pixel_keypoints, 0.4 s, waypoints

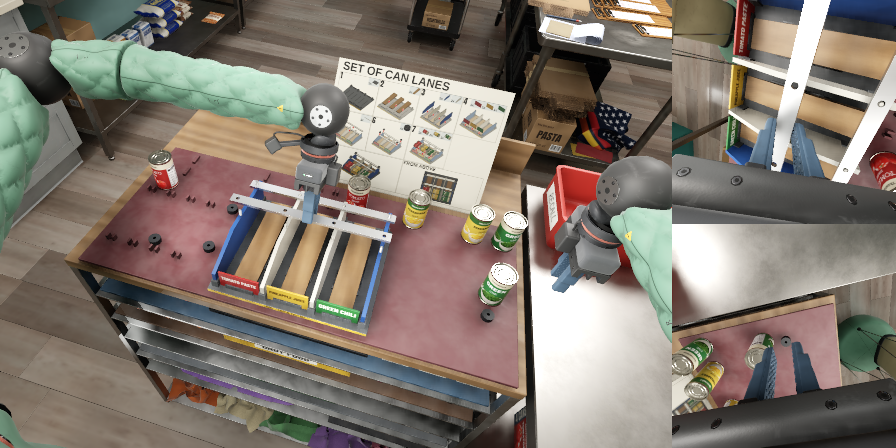R 379 92 703, -7 66 75, -27 71 -65, 20. L -52 -21 826, -15 85 51, 24 -47 85, 20. Camera 756, 7 -66 -75

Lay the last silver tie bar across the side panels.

R760513500721566500723594500 L481416523474492513471499533
